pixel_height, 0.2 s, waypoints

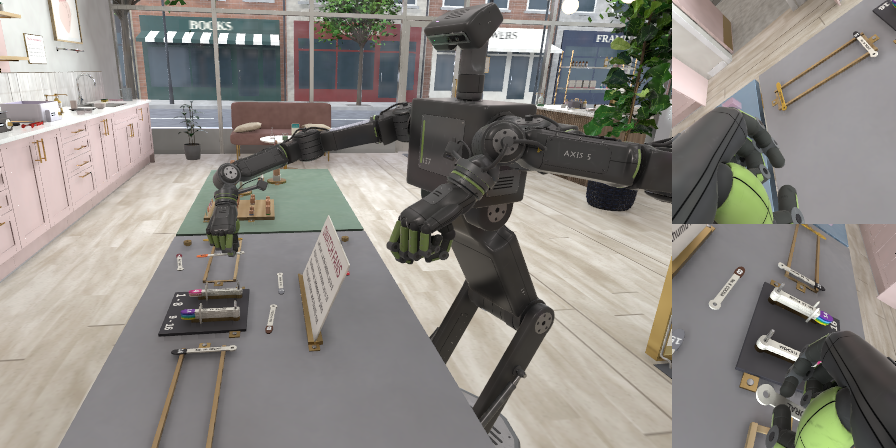R -267 481 1141, 12 99 -1, -5 -1 -100, 1, tips 17 34 106, 19 57 108, 6 43 67, -10 41 60, -21 40 54. L 140 294 673, -1 100 -1, 96 1 27, 8, tips 17 -30 107, 18 -64 108, 7 -43 74, -10 -40 66, -22 -39 60. Base. Camera 561, 1 32 95, 100 -2 0

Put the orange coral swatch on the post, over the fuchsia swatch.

R233255080500500500499t500503499i500497500m500500500r500500500l500499501 L418264266500500500499t500500500i500500500m500500500r500500500l501500500 B501490552
